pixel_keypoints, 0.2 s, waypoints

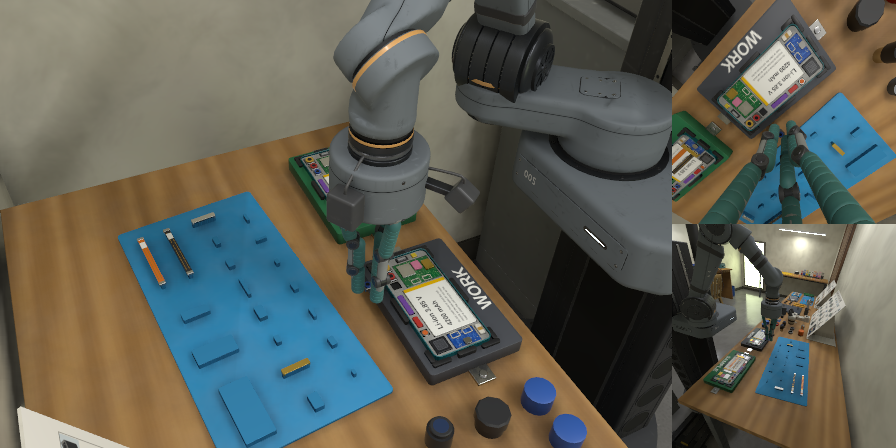R 41 70 800, -1 74 68, 43 61 -66, 14. Base. Camera 648, 0 -74 -67

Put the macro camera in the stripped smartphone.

R565468524552569519563593523 B500500500
